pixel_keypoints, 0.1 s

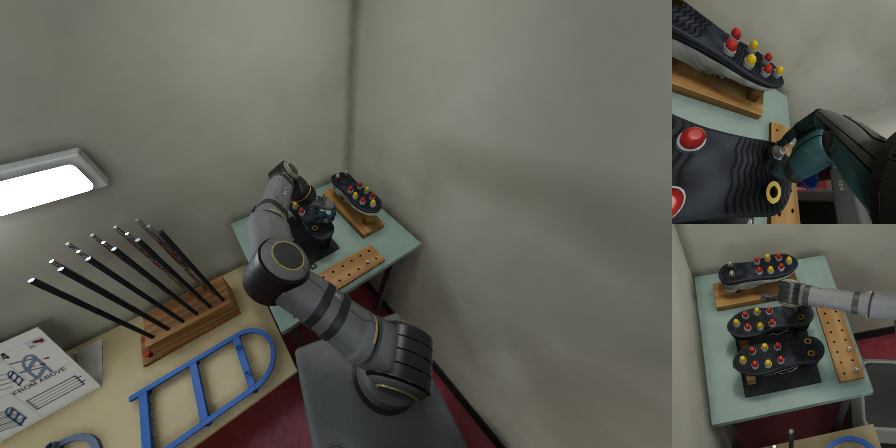R -36 -14 751, -1 66 75, 100 -1 2, 12, tips 12 22 104, 13 57 105, 6 37 58. Base. Camera 1490, 0 -66 -75

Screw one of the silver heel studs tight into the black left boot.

R487451499484496489493488509t500500500i500499500m500500501 B500500500
